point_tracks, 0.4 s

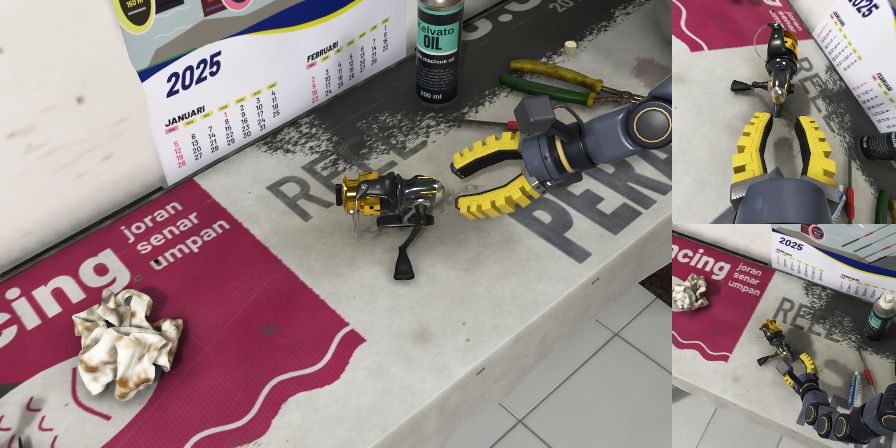R 133 -40 726, -81 28 52, -4 -90 43, 27. Camera 564, -6 -69 -72
0: (592.3, 141.1, 0.664)
1: (474.0, 203.9, 0.716)
2: (468.3, 161.9, 0.736)

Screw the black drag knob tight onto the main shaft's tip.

0: (599.9, 128.4, 0.653)
1: (479.0, 191.9, 0.706)
2: (473.5, 151.1, 0.725)
